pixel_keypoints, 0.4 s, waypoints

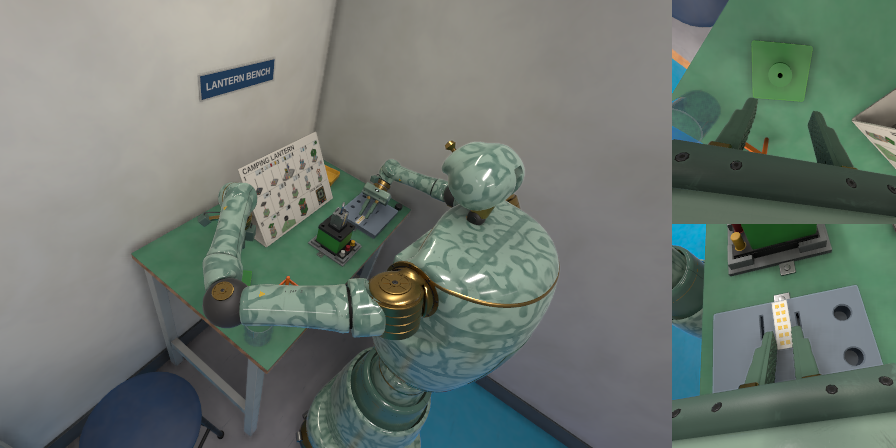R 116 -39 1390, -51 86 -1, -82 -49 28, 18. L -282 85 981, -20 71 67, 6 -68 73, 58. Base. Camera 923, 20 -71 -67

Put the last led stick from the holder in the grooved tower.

R542445496530485498525480495 L402498500 B500500500
